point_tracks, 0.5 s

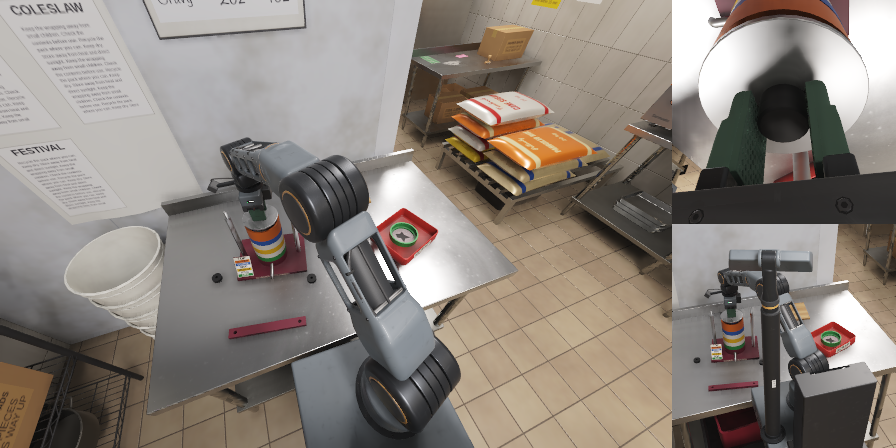R -224 -35 724, 0 66 75, -16 -74 65, 29. Base. Head -18 48. Camera 747, 0 -66 -75
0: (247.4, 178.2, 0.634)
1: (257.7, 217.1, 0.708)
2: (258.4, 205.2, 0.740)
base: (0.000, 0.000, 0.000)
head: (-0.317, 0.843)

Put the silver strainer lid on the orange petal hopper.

0: (249.2, 182.7, 0.645)
1: (259.0, 222.8, 0.713)
2: (260.0, 206.8, 0.756)
